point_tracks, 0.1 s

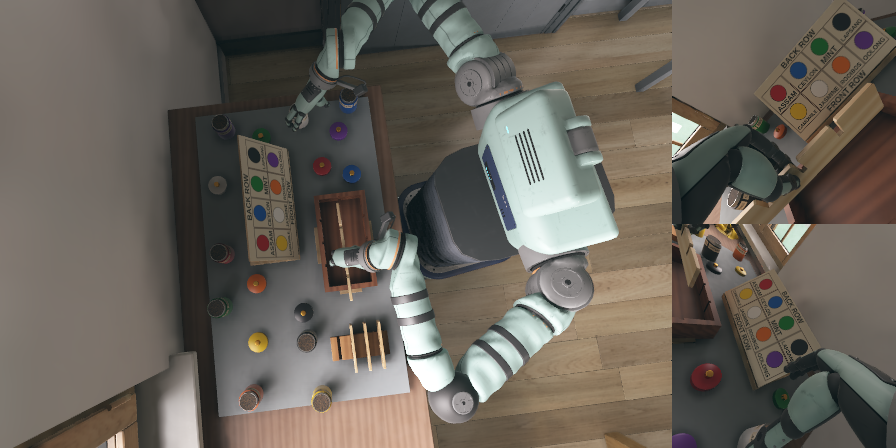R -62 -262 985, 0 14 99, -81 57 -8, 81, tips 13 -10 103, 18 89 104, 3 90 105. L 22 79 959, 0 15 99, 99 -13 2, 1, tips 12 -32 104, 17 -46 105, 3 -46 105. Base. Camera 1105, 0 -14 -99
0: (305.7, 92.0, 0.866)
1: (326.2, 103.2, 0.989)
2: (292.1, 126.2, 0.981)
3: (0.013, -0.010, 0.103)
4: (0.018, 0.089, 0.104)
5: (0.003, 0.090, 0.105)
10: (345.3, 252.7, 0.840)
11: (348.6, 255.9, 0.959)
12: (339.7, 257.1, 0.958)
13: (0.012, -0.032, 0.104)
14: (0.017, -0.046, 0.105)
15: (0.003, -0.046, 0.105)
base: (0.000, 0.000, 0.000)

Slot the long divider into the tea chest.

0: (305.7, 92.0, 0.866)
1: (326.1, 103.2, 0.989)
2: (292.1, 126.2, 0.981)
10: (346.0, 239.2, 0.860)
11: (348.9, 243.7, 0.979)
12: (340.7, 244.8, 0.978)
13: (0.014, -0.045, 0.099)
14: (0.016, -0.036, 0.101)
15: (0.003, -0.042, 0.103)
